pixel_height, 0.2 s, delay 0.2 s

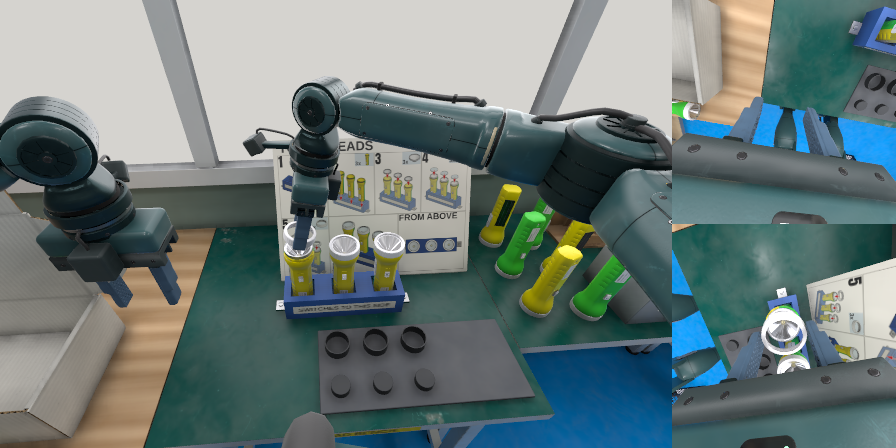R -59 344 394, -21 98 -1, -7 0 100, 54. L -240 326 249, 0 100 0, 100 0 6, 52. Base. Head -4 40. Camera 547, 0 64 77, 100 0 0

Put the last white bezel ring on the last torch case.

R298238184500500500494 L147293221 B500500500 E501500
